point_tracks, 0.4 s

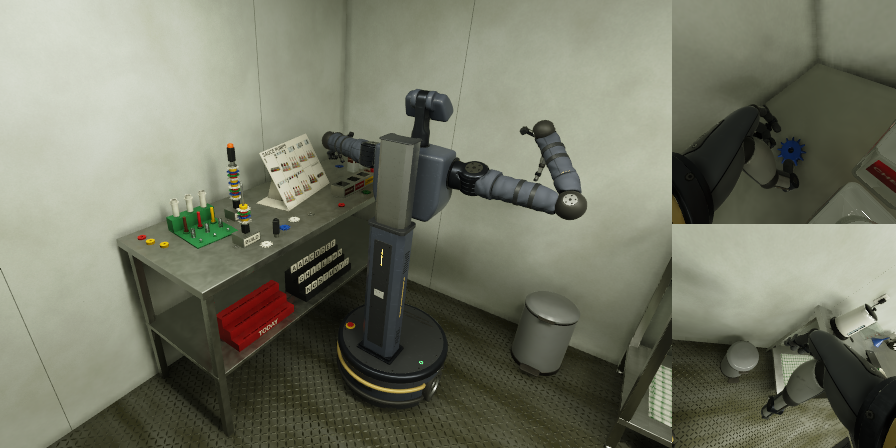R 834 -187 1553, -2 89 46, 92 -16 35, 96, tips 15 -12 123, 21 106 124, 4 106 125, -13 107 122, -28 104 102. L 20 -391 2457, 26 76 59, 53 40 -75, 30, tips 16 -16 107, 16 -78 107, 6 -44 74, -10 -40 66, -22 -39 60. Base. Camera 1613, 2 -89 -46
0: (554.6, 146.0, 1.498)
1: (535.3, 177.5, 1.532)
2: (556.9, 174.0, 1.573)
3: (0.015, -0.012, 0.123)
4: (0.021, 0.106, 0.124)
5: (0.004, 0.106, 0.125)
6: (-0.013, 0.107, 0.122)
7: (-0.028, 0.104, 0.102)
10: (333.2, 143.4, 2.386)
11: (340.4, 161.5, 2.438)
12: (336.1, 159.2, 2.476)
13: (0.016, -0.016, 0.107)
14: (0.016, -0.078, 0.107)
15: (0.006, -0.044, 0.074)
16: (-0.010, -0.040, 0.066)
17: (-0.022, -0.039, 0.060)
base: (0.000, 0.000, 0.000)

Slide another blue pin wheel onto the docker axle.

0: (554.5, 145.9, 1.498)
1: (535.3, 177.4, 1.532)
2: (556.8, 174.0, 1.573)
10: (332.1, 149.1, 2.400)
11: (339.3, 167.0, 2.452)
12: (335.0, 164.6, 2.490)
13: (0.016, -0.015, 0.107)
base: (0.000, 0.000, 0.001)
